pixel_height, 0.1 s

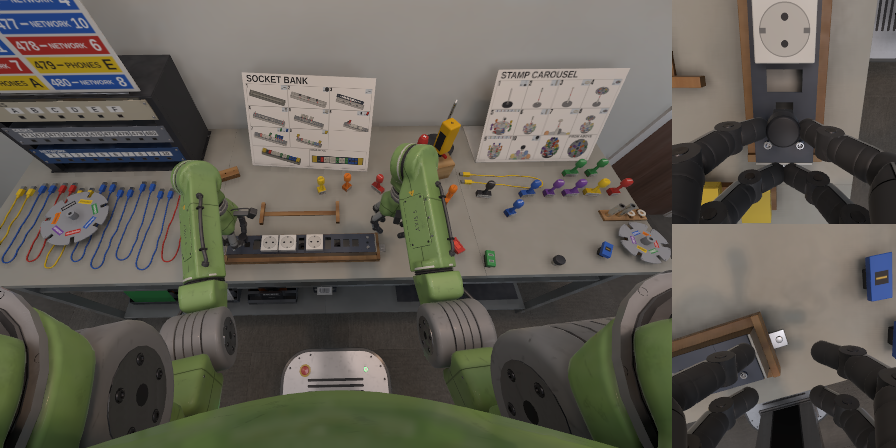R 153 674 371, 0 100 0, 97 0 -26, 39, tips 18 -28 146, 18 27 147, -18 27 147, -18 -28 147. L -280 702 354, 1 100 0, 0 0 -100, 19, tips 18 16 147, 18 -18 146, -18 -6 146, -18 6 146. Base. Camera 799, 0 87 49, 100 0 0

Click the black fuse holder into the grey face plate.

R391226125500500500499t500501500i500500500m500500500r500500500 L237239081500498501485t500493497i500510497m500509496r500491496 B500500500
